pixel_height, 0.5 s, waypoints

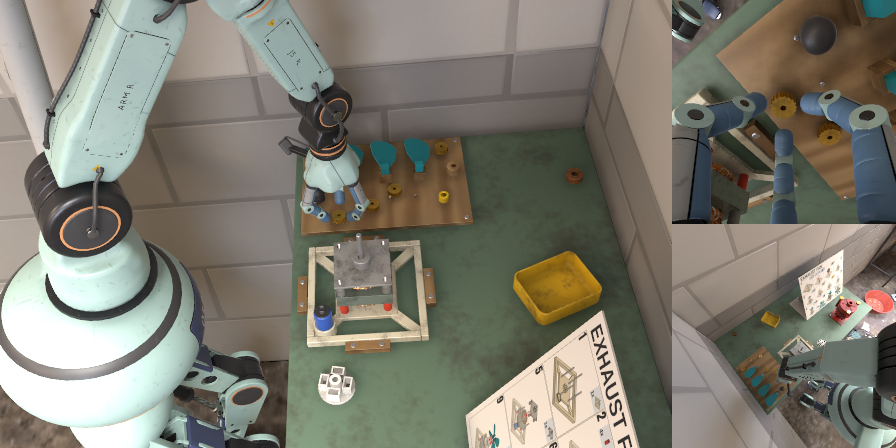R -100 1004 871, 1 100 1, 89 -1 46, 34, tips 0 -25 146, 21 13 147, -21 13 147. Base. Camera 1035, -8 77 64, 99 10 0

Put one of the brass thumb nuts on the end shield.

R339213017500500500499t500502500i498499500m502499500 B500499499
